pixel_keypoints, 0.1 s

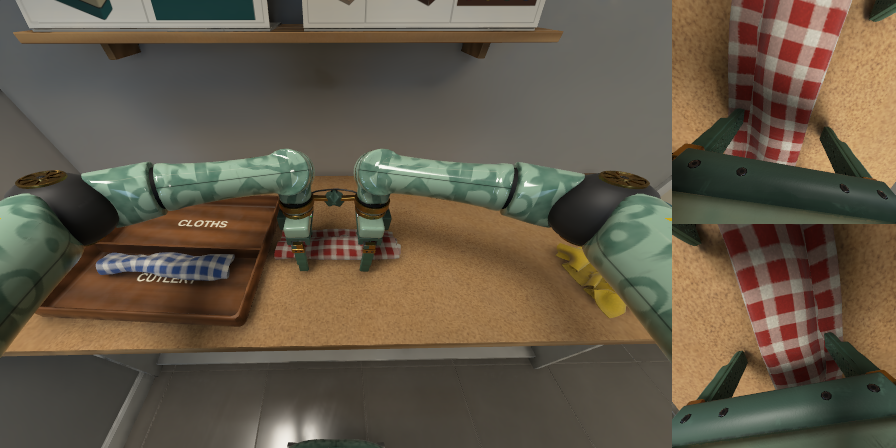R 65 57 546, -5 72 69, 0 -69 72, 103. L -73 57 546, 4 72 69, 0 70 -72, 101. Base. Head 0 46. Camera 1267, 0 -70 -72

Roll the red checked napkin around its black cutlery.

R533476512528564505524504513 L462476509467564503472504512 B500500500
